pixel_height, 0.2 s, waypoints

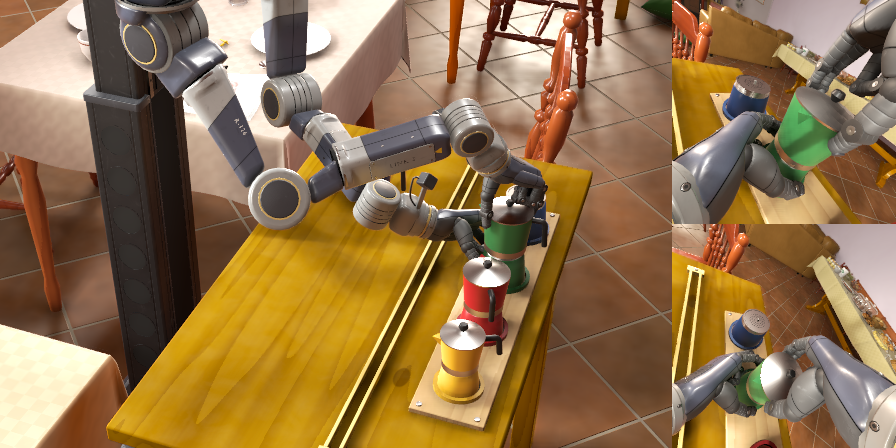R 288 1014 1435, 1 100 -2, 84 0 54, 73, tips 17 6 124, 24 93 126, 5 93 125, -10 43 56, -22 42 51. L 288 1112 1440, 66 48 -58, -66 0 -75, 80, tips 15 1 124, 23 -95 126, 7 -95 125, -10 -40 66, -21 -39 60. Base. Camera 1159, 0 59 81, 100 0 0

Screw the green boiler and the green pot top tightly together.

R508212148500412500485t501545490i498475499m500475496r500499500l501499501 L501257047501500500489t500496500i500506500m500509500r501501499l501500499 B500499500
